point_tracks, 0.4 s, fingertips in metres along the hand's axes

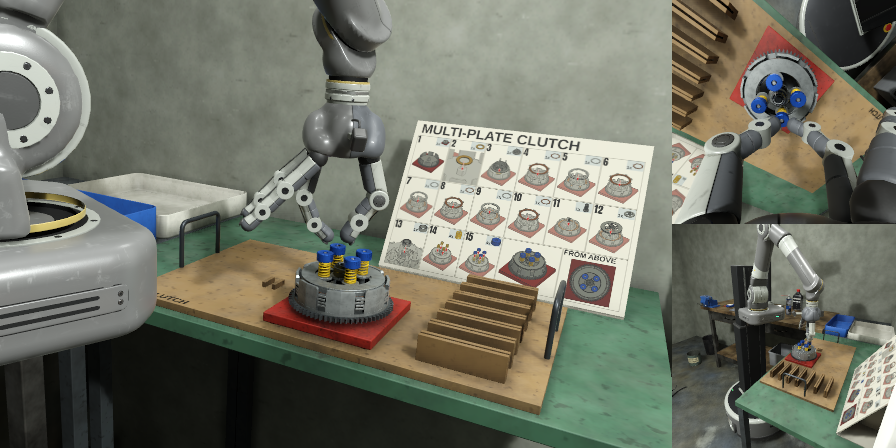R 2 6 861, -7 96 25, -99 -4 -14, 8, tips 0 -17 176, 30 125 157, 0 14 178, -30 124 157. Camera 360, 7 -96 -25
0: (342.6, 142.6, 0.830)
1: (345.9, 227.5, 0.863)
2: (326.7, 226.8, 0.859)
3 thumb: (0.000, -0.017, 0.176)
4 index: (0.030, 0.125, 0.157)
5 middle: (0.000, 0.014, 0.178)
6 ring: (-0.030, 0.124, 0.157)

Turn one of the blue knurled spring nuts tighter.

0: (341.5, 148.0, 0.835)
1: (344.2, 231.6, 0.870)
2: (325.9, 232.2, 0.860)
6 ring: (-0.030, 0.124, 0.158)
